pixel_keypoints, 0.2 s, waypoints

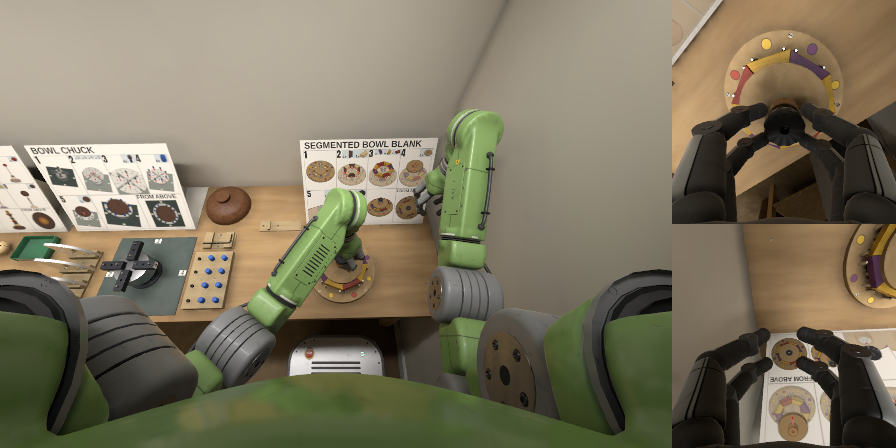R 265 -49 691, 1 50 87, -100 0 0, 27, tips 18 -22 147, 18 21 147, -18 21 147, -18 -21 146. L 18 95 718, 1 49 87, 77 55 -32, 34, tips 20 25 146, 18 -25 146, -18 -24 146, -18 25 146. Base. Head 0 60. Camera 788, 0 -49 -87

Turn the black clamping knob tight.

R609430500603473500584473500t500500500i500500500m500500500r500500500 L506520500515550507495544494t499500500i500499500m500499500r500501501 B500500500
